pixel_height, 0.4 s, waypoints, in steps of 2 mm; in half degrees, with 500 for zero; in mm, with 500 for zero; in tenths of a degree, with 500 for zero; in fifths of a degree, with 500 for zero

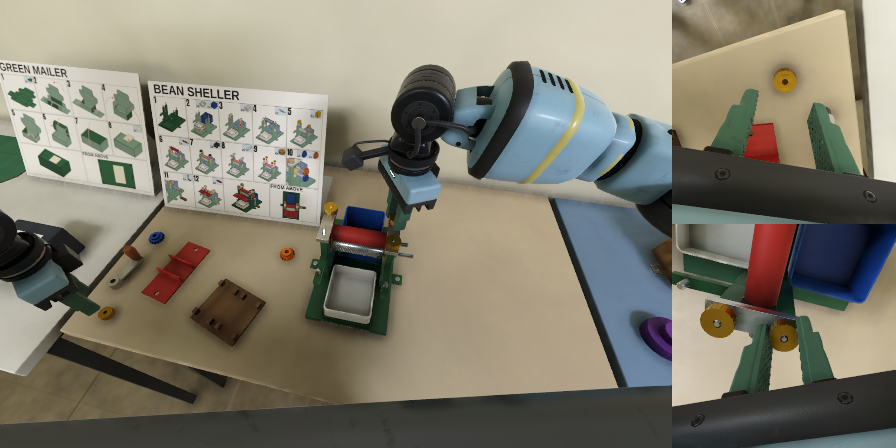R 107 376 326, 0 100 0, -26 0 96, 22. L -453 472 217, 1 100 0, -74 0 67, 44. Base. Head -3 50. Camera 1348, 0 77 64, 100 0 0

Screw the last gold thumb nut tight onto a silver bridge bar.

R395217486500603500478 L083297438 B500500500
